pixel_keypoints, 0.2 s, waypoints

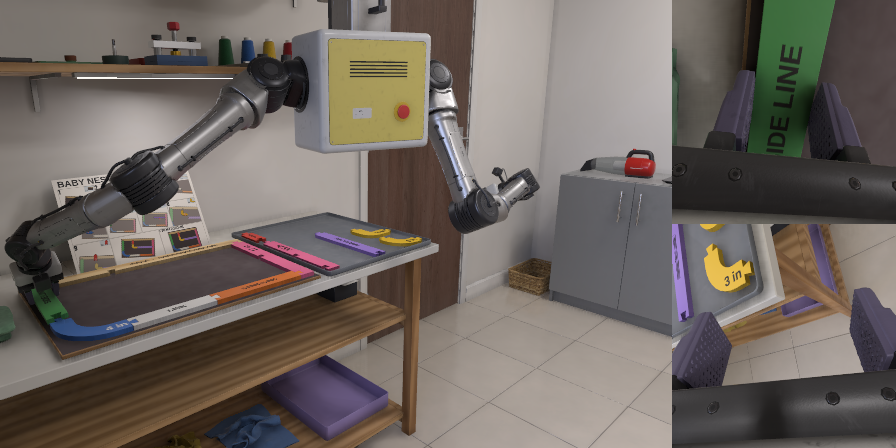R 466 -53 1660, -66 41 63, 75 26 61, 94. L -711 164 1216, -23 71 66, 76 -29 58, 43. Base. Camera 513, -1 -97 -26

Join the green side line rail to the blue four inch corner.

R671450500 L201551502221594499197607504 B500500500
